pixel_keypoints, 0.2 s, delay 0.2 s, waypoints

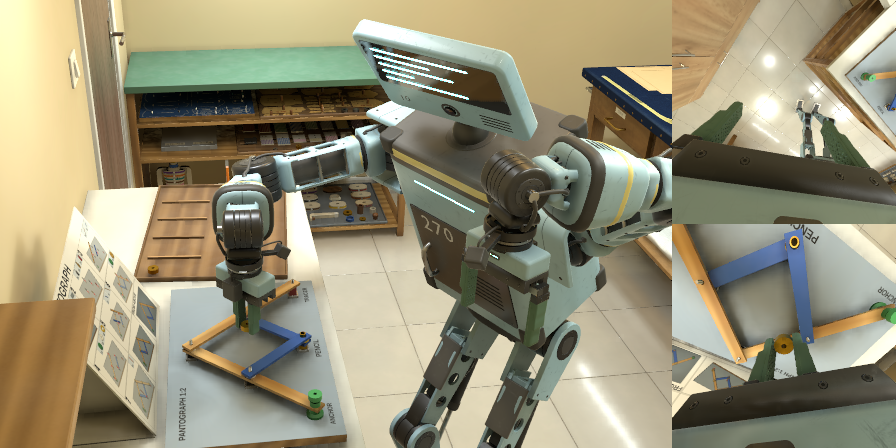R -170 191 1627, -1 88 48, 78 31 -55, 24. L 229 130 1198, -1 88 47, -61 -38 70, 110. Base. Camera 1067, 1 -88 -47

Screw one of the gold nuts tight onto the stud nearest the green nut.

R411603477405678475421688479 L670524500628604500696668500 B500500500
